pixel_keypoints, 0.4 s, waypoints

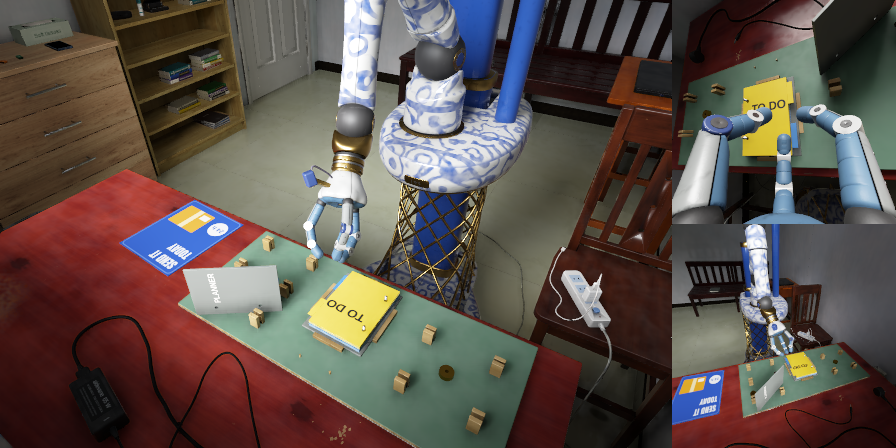R -5 53 782, -17 98 -11, -30 6 95, 33, tips 0 -24 146, 22 12 147, -21 12 147. Base. Camera 1377, -2 -79 -61

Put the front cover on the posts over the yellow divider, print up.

R502451394475554443470534452t500500500i500500500m500500500 B500500500
